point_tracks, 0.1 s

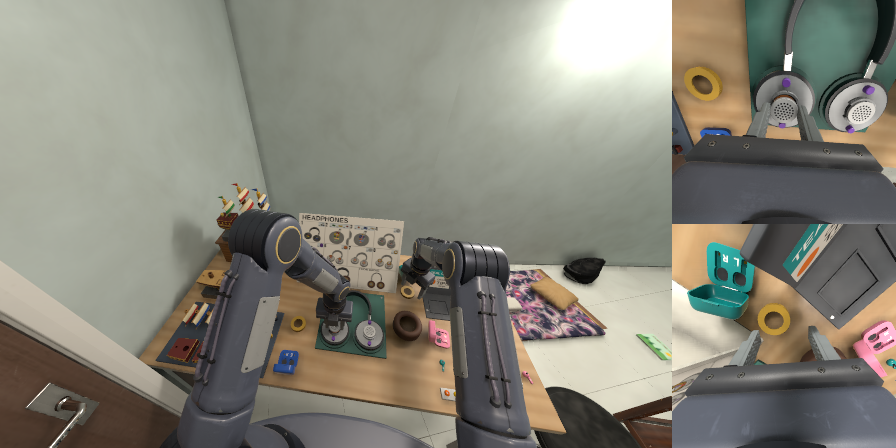R 298 254 880, 0 77 63, 60 51 -62, 69. L -4 343 762, 0 78 63, 99 8 -10, 39. Base. Camera 808, 0 -78 -63
0: (418.1, 268.0, 0.804)
1: (402.0, 280.3, 0.907)
2: (420.4, 295.8, 0.852)
10: (333.6, 304.4, 0.687)
11: (342.3, 324.8, 0.759)
12: (325.2, 322.6, 0.765)
base: (0.000, 0.000, 0.000)

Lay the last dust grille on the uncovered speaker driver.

10: (333.5, 305.1, 0.691)
11: (341.9, 325.3, 0.764)
12: (325.9, 323.1, 0.770)
